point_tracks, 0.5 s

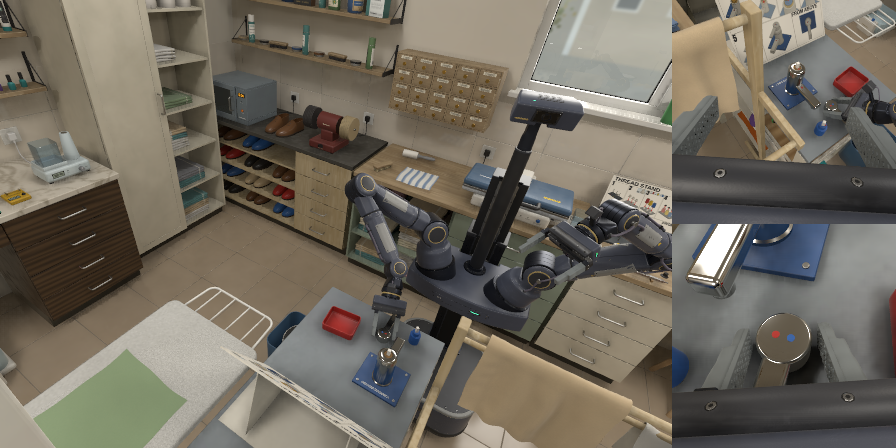R 158 366 1202, -22 93 -29, -97 -19 13, 56. L 517 99 917, -84 54 3, -34 -57 75, 110. Base. Camera 993, 9 -81 -58
0: (389.3, 297.7, 1.236)
1: (394.0, 336.3, 1.197)
2: (371.4, 331.0, 1.207)
10: (580.8, 236.7, 0.914)
11: (521.2, 246.3, 0.966)
12: (560.4, 279.9, 0.869)
base: (0.000, 0.000, 0.000)

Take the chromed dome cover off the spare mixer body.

0: (389.7, 295.3, 1.232)
1: (398.2, 334.9, 1.191)
2: (368.2, 327.8, 1.204)
10: (580.9, 236.6, 0.914)
11: (521.3, 246.2, 0.966)
12: (560.4, 279.8, 0.869)
